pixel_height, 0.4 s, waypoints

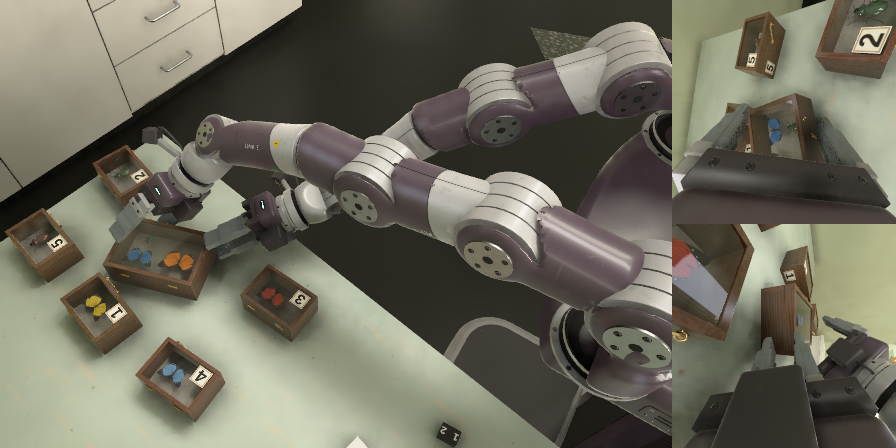R -182 794 484, -90 36 -25, -35 -93 -9, 29. L -305 777 507, -67 70 -23, 47 64 61, 94. Camera 839, 1 83 55, 100 -2 0

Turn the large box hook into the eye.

R219246037501500498498 L148226069497500491500
